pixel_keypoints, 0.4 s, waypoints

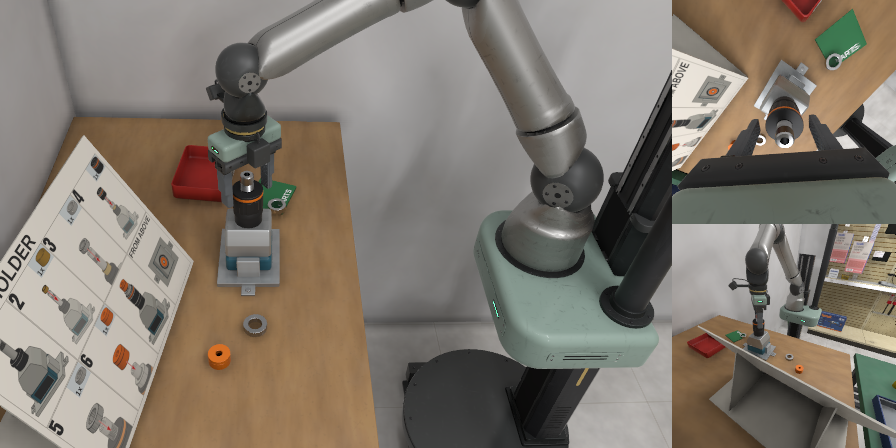R -149 -58 1074, -6 73 68, 74 -43 53, 70. Camera 868, 7 -73 -68

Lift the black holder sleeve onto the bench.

R409363505389467505432435505
